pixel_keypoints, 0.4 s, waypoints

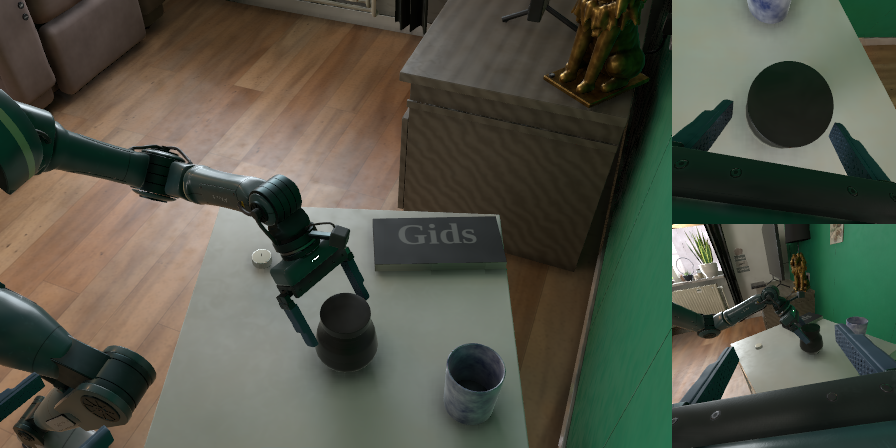R -286 198 676, 59 -53 61, 81 34 -49, 110. L 1 143 1008, 43 85 30, -67 53 -52, 110. Camera 1357, -3 -71 -71

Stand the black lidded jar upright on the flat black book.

R131888500 L473563509481694510532622507
